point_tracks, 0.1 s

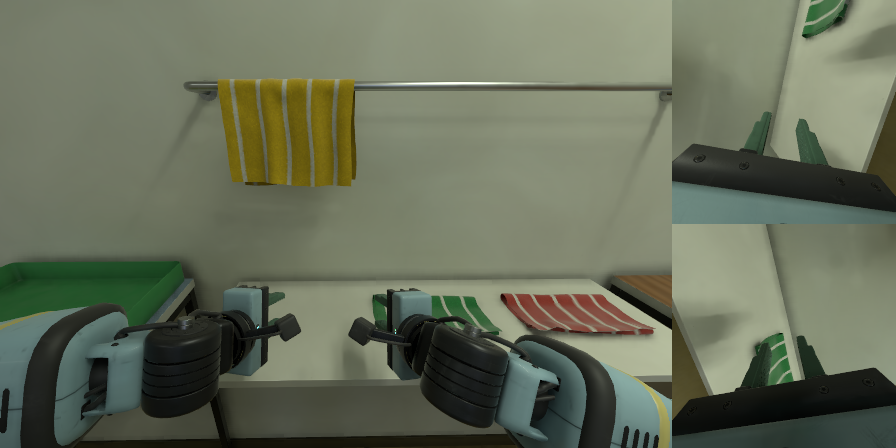R 83 156 469, -22 4 98, 0 -100 4, 36. L -106 154 472, 24 5 97, 0 100 -5, 36. Base. Head 0 22. Camera 415, 0 -93 -37
0: (416.0, 336.4, 0.351)
1: (381.3, 326.5, 0.467)
2: (381.2, 294.8, 0.470)
10: (235.2, 332.1, 0.356)
11: (275.8, 324.4, 0.471)
12: (276.2, 292.9, 0.473)
base: (0.000, 0.000, 0.000)
head: (0.001, 0.383)

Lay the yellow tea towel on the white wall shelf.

0: (413.4, 335.4, 0.353)
1: (379.4, 322.7, 0.470)
2: (379.5, 291.5, 0.470)
10: (233.4, 331.2, 0.357)
11: (274.5, 320.7, 0.474)
12: (274.7, 289.7, 0.474)
